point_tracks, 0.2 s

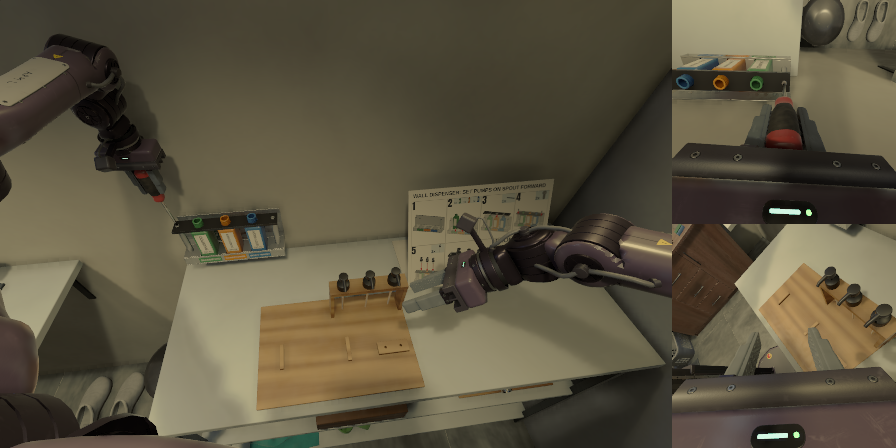R 144 132 562, -74 42 52, 40 -35 85, 56. L -428 -85 714, -1 62 78, -100 4 -4, 29. Base. Head 16 47. Camera 810, 0 -68 -73
0: (477.9, 273.0, 0.499)
1: (409.4, 306.6, 0.530)
2: (417.0, 283.9, 0.594)
10: (124.4, 144.5, 0.620)
11: (141.0, 187.1, 0.713)
12: (162.3, 186.4, 0.715)
base: (0.000, 0.000, 0.000)
head: (0.280, 0.820)

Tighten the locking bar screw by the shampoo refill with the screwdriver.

0: (478.0, 272.9, 0.500)
1: (409.5, 306.6, 0.530)
2: (417.1, 283.9, 0.595)
10: (125.7, 145.3, 0.622)
11: (147.9, 188.5, 0.714)
12: (157.1, 186.5, 0.718)
